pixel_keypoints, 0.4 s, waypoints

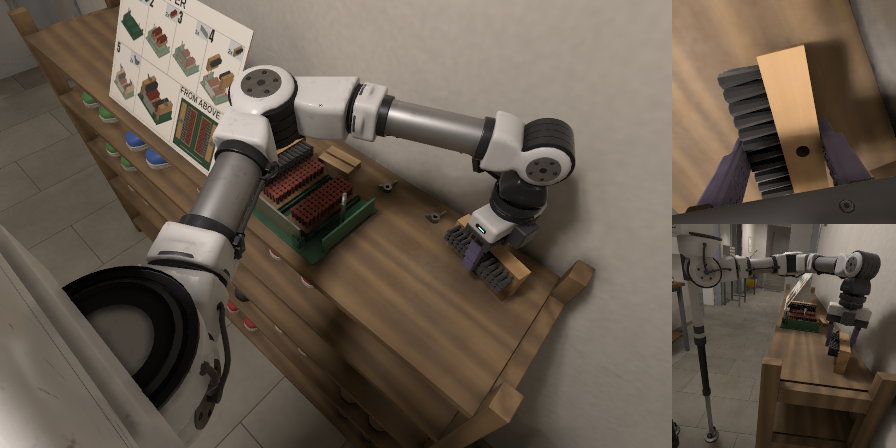R 249 51 655, -4 62 78, 84 -40 36, 56. Base. Camera 595, 4 -62 -79

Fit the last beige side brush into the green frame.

R672420410625513430659495417 B500500500
